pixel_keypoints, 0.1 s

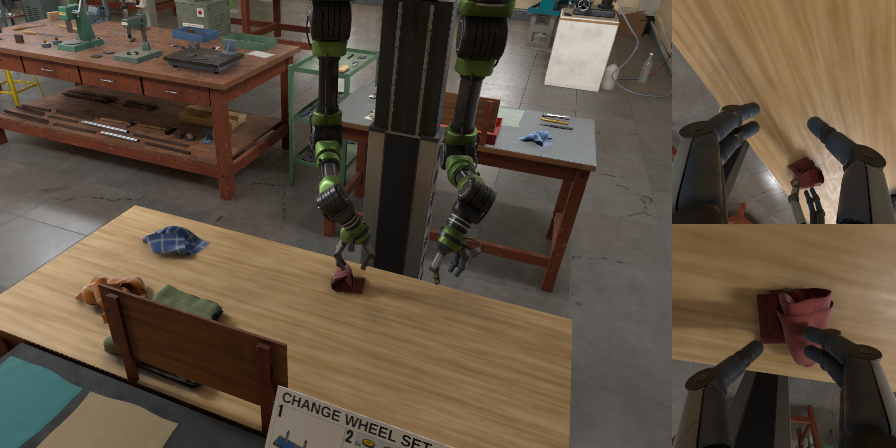R 53 126 1612, -3 85 53, -99 -8 6, 44, tips 0 -32 145, 12 30 147, -12 30 147. L 300 138 1420, -3 85 53, -78 31 -54, 52, tips 0 35 145, 12 -34 146, -12 -35 146. Base. Camera 1832, 3 -85 -53

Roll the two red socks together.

R515504495524553495501551495t500500500i500501500m500501500 L615519500600580502616568498t500500500i500500500m500500500 B500500500
